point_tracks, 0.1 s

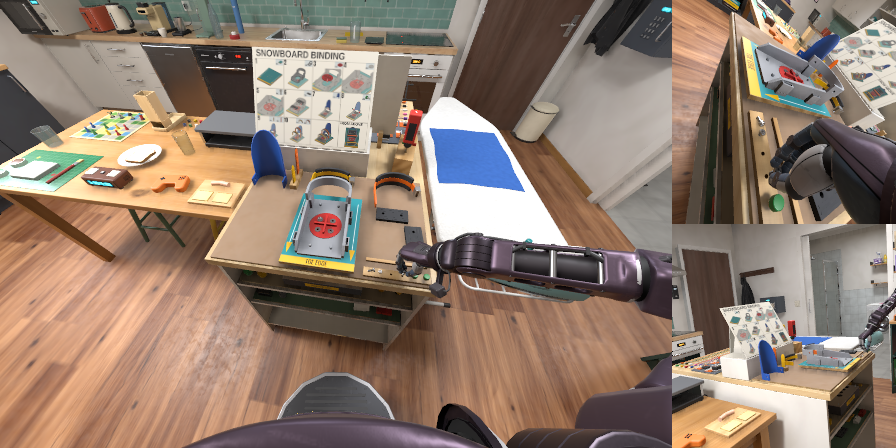R 179 120 577, 0 64 77, -63 -60 50, 4, tips 13 30 104, 21 46 105, 5 47 105, -8 34 52, -18 34 47. Base. Head 0 50. Camera 572, 0 -64 -77
0: (417.5, 242.8, 0.485)
1: (408.2, 273.0, 0.571)
2: (401.0, 266.4, 0.583)
3: (0.013, 0.030, 0.104)
4: (0.021, 0.046, 0.105)
5: (0.005, 0.047, 0.105)
6: (-0.008, 0.034, 0.052)
7: (-0.018, 0.034, 0.047)
base: (0.000, 0.000, 0.000)
head: (0.004, 0.878)

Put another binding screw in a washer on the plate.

0: (417.7, 237.3, 0.473)
1: (407.4, 268.0, 0.561)
2: (401.2, 262.5, 0.571)
3: (0.013, 0.033, 0.103)
4: (0.020, 0.045, 0.105)
5: (0.005, 0.045, 0.104)
